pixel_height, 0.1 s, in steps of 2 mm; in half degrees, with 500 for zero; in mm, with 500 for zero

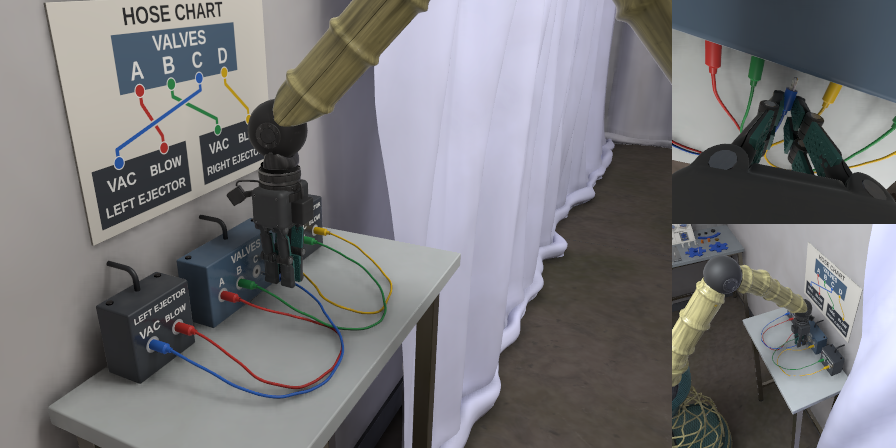R -92 427 838, -1 100 -1, 47 1 88, 12. Camera 1384, -1 38 92, 100 2 0

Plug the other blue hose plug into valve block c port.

R280270479500500499488
